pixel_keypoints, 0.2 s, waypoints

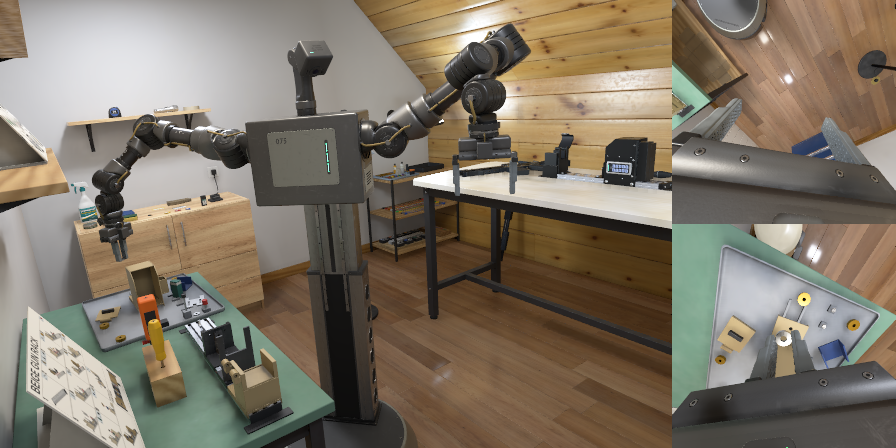R -794 122 1726, 9 96 27, 35 -28 89, 21. L 345 -81 1083, 9 96 27, 96 -2 -27, 110. Base. Camera 1527, -9 -96 -27

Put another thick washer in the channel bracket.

R283494475286544478293539472 L646369500676445500618448500 B500500500
